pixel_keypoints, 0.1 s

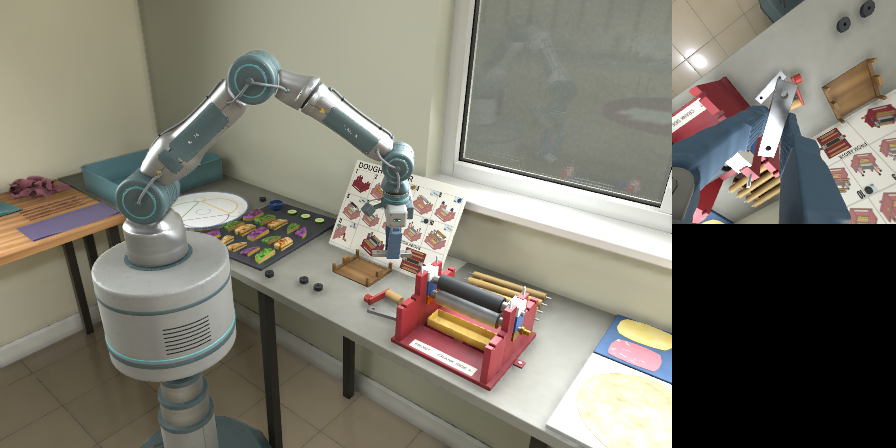R 144 66 1360, -1 85 52, 0 -52 85, 21. Base. Camera 838, 0 -90 -43

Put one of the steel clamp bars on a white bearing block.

R573471483570537488566528481 B500500500
